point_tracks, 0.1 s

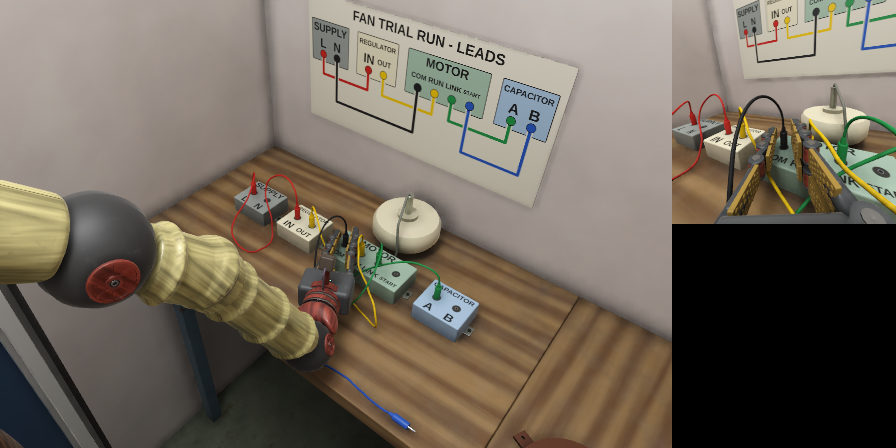R 17 32 1040, 23 -58 78, 97 16 -16, 22. Base. Camera 1597, 1 -75 -66
0: (329.5, 278.8, 0.945)
1: (333.4, 237.3, 1.043)
2: (354.1, 240.9, 1.036)
base: (0.000, 0.000, 0.000)

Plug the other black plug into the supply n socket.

0: (327.4, 283.0, 0.936)
1: (331.5, 240.7, 1.033)
2: (352.4, 244.3, 1.026)
